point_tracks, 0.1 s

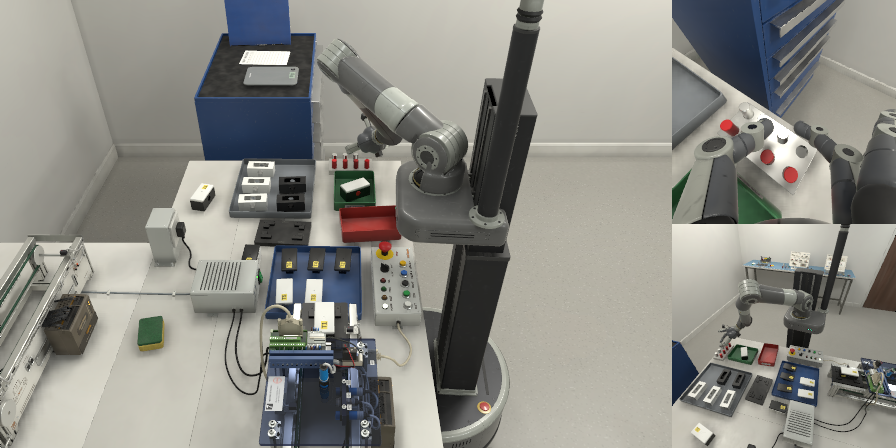R 82 -295 2187, -40 9 91, 85 -34 41, 27, tips 0 -26 176, 30 123 159, 0 24 178, -30 122 159. Base. Camera 1256, 0 -77 -64
0: (370.5, 139.7, 2.077)
1: (351.2, 148.4, 2.177)
2: (361.3, 144.9, 2.196)
3: (0.000, -0.026, 0.176)
4: (0.030, 0.123, 0.159)
5: (0.000, 0.024, 0.178)
6: (-0.030, 0.122, 0.159)
base: (0.000, 0.000, 0.000)

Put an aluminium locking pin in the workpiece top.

0: (370.3, 145.5, 2.093)
1: (351.1, 153.8, 2.192)
2: (361.1, 150.3, 2.212)
4: (0.030, 0.125, 0.156)
6: (-0.030, 0.125, 0.156)
